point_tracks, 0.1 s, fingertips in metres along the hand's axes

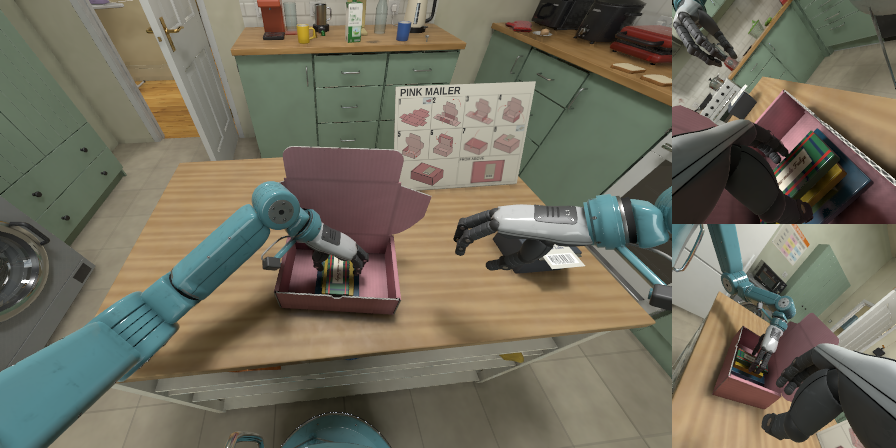R 233 51 402, -22 55 81, -85 -52 12, 38, tips 15 20 124, 21 73 126, 4 73 125. L 5 99 555, 2 59 81, -100 -4 5, 65, tips 15 -6 125, 21 -87 126, 4 -87 125. Base. Head 0 49. Camera 1330, 0 -66 -75
0: (543.9, 211.4, 0.305)
1: (493.7, 263.9, 0.399)
2: (461.1, 245.0, 0.405)
3 thumb: (0.015, 0.020, 0.124)
4 index: (0.021, 0.073, 0.126)
5 middle: (0.004, 0.073, 0.125)
10: (336.7, 238.1, 0.458)
11: (318.4, 266.1, 0.556)
12: (356.2, 267.8, 0.553)
13 thumb: (0.015, -0.006, 0.125)
14 index: (0.021, -0.087, 0.126)
15 middle: (0.004, -0.087, 0.125)
base: (0.000, 0.000, 0.000)
head: (0.000, 0.849)

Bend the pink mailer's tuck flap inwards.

5 middle: (0.004, 0.074, 0.125)
10: (336.8, 232.2, 0.440)
11: (317.7, 262.2, 0.539)
12: (357.0, 263.9, 0.535)
15 middle: (0.005, -0.087, 0.125)
